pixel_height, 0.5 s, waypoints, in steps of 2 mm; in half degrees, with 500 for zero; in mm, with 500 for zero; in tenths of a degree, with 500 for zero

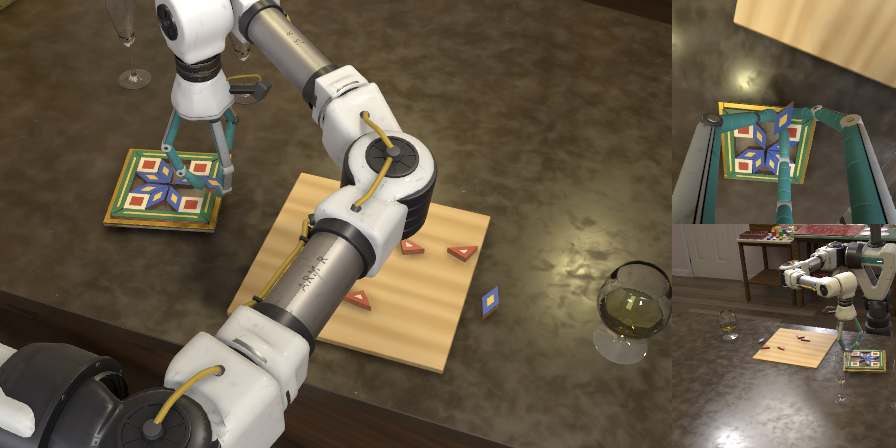R -179 941 999, 0 100 0, -48 0 -88, 24, tips 0 -18 199, 16 9 199, -16 10 199. Base. Camera 1820, 0 72 70, 100 0 0

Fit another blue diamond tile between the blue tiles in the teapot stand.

R183180433500498500485t500504499i497497499m503498499 B500500500
